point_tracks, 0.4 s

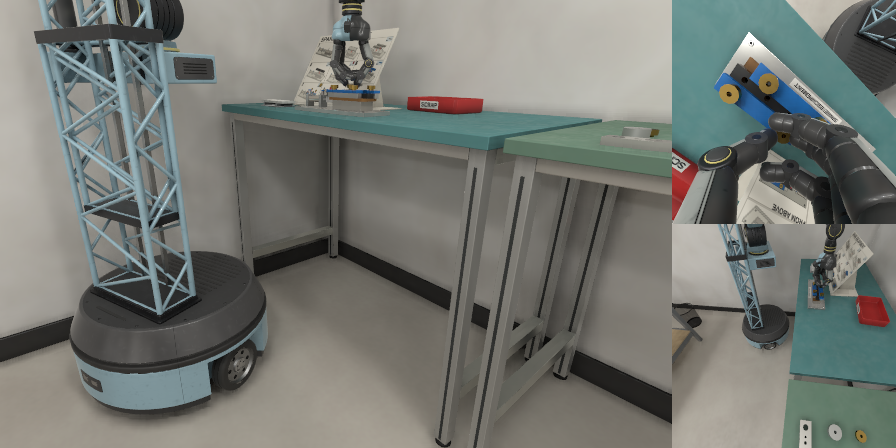R 47 -451 1219, 0 94 35, -98 -8 20, 15, tips 0 -21 176, 30 -9 161, 0 18 177, -30 -17 149. Base. Camera 951, 1 -94 -35
0: (350.6, 35.7, 1.177)
1: (355.5, 78.3, 1.215)
2: (344.5, 78.3, 1.223)
3: (0.000, -0.021, 0.176)
4: (0.030, -0.009, 0.161)
5: (0.000, 0.018, 0.177)
6: (-0.030, -0.017, 0.149)
base: (0.000, 0.000, 0.000)

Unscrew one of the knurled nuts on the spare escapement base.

0: (350.6, 36.3, 1.178)
1: (355.6, 78.8, 1.217)
2: (344.4, 78.7, 1.223)
3: (0.000, -0.025, 0.175)
5: (0.000, 0.018, 0.179)
